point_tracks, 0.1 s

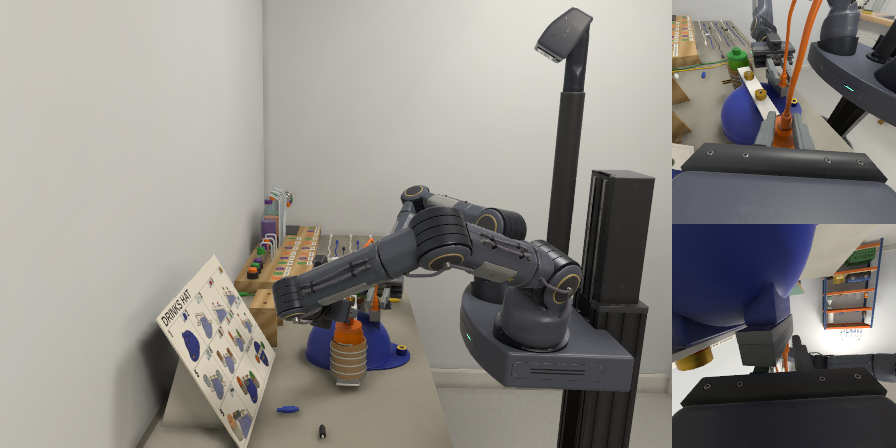R 98 195 1418, -22 36 -91, 98 6 -21, 23. L 24 196 1288, 49 24 84, 84 13 -52, 23. Base. Camera 648, 2 -98 -22
0: (381.9, 280.1, 1.527)
1: (366.2, 301.1, 1.423)
2: (383.6, 302.6, 1.414)
10: (318.1, 303.9, 1.187)
11: (353.8, 312.6, 1.276)
12: (337.4, 308.5, 1.299)
base: (0.000, 0.000, 0.000)

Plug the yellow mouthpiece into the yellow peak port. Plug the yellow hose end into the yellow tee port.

0: (382.9, 277.8, 1.542)
1: (367.4, 298.7, 1.438)
2: (384.5, 300.3, 1.429)
10: (312.8, 302.1, 1.169)
11: (349.2, 311.7, 1.258)
12: (332.7, 307.6, 1.281)
